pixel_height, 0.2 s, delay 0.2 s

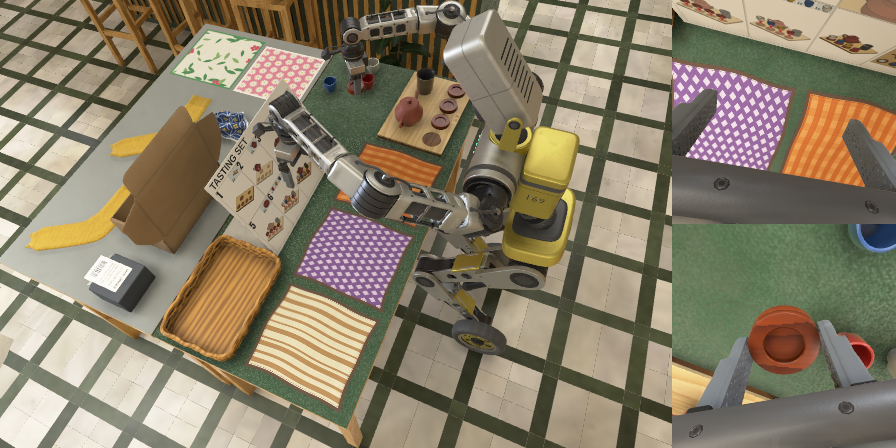R -42 1099 1213, 0 100 0, -25 -1 97, 57. L -187 966 774, 0 100 0, 41 0 91, 110. Base. Camera 1186, -8 85 52, 100 10 0

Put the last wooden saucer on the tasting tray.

R366088113500500500496 L299166220 B500500500
